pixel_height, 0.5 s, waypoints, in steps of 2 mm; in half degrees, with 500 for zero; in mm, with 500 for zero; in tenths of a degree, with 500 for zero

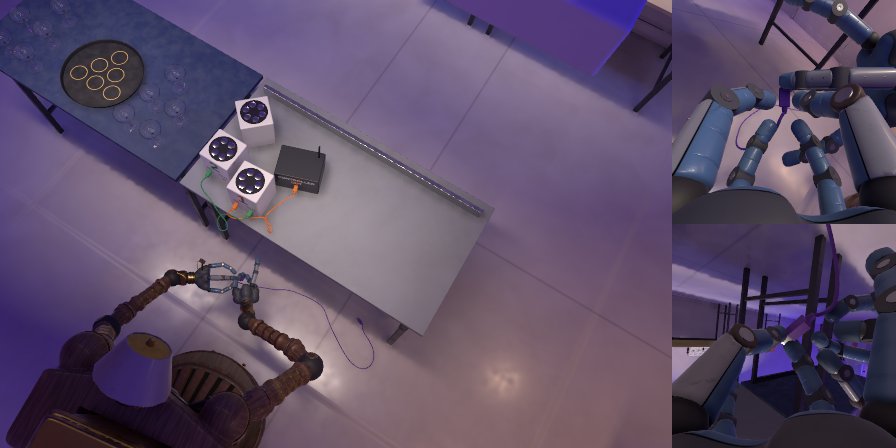R -311 2524 673, -13 51 85, -84 -52 18, 2, tips 0 -8 179, 116 0 177, -1 13 179, -115 0 177. L -374 2538 669, 99 15 5, 16 -96 -23, 34, tips 0 27 179, 27 0 179, 0 -27 179, -26 0 178. Base. Camera 2877, 5 93 35, 100 -5 0

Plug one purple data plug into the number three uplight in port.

R244276177500500500498t500513492i500500500m501477486r499500500 L236278160496513481501t500500500i500500500m500500500r499500500 B500500500
